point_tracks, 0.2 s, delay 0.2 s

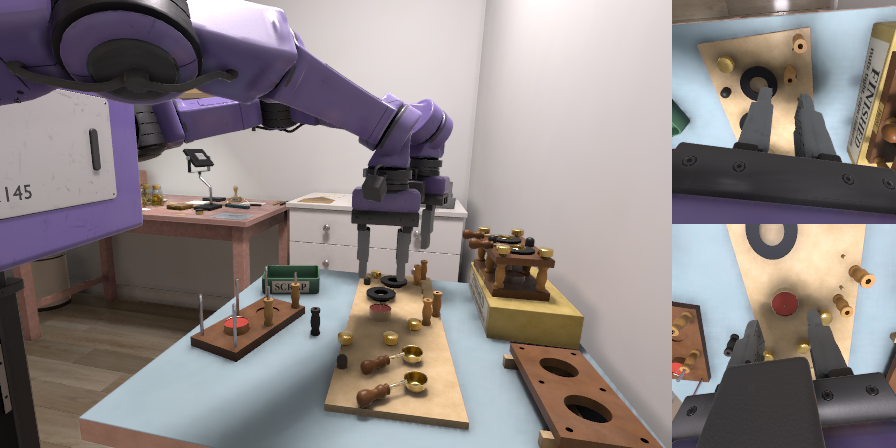R 69 69 556, -3 98 19, 99 5 -12, 46. L 151 31 693, -4 98 20, 88 12 -45, 25. Base. Camera 263, 2 -98 -20
0: (385.2, 189.8, 0.533)
1: (359.1, 267.2, 0.560)
2: (402.5, 270.2, 0.552)
10: (420.2, 175.7, 0.670)
11: (426.8, 241.1, 0.683)
12: (403.4, 237.7, 0.704)
base: (0.000, 0.000, 0.000)

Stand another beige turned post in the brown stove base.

0: (384.7, 191.5, 0.534)
1: (359.2, 268.8, 0.561)
2: (402.6, 271.6, 0.553)
10: (423.2, 183.5, 0.677)
11: (430.3, 248.0, 0.691)
12: (407.0, 244.6, 0.711)
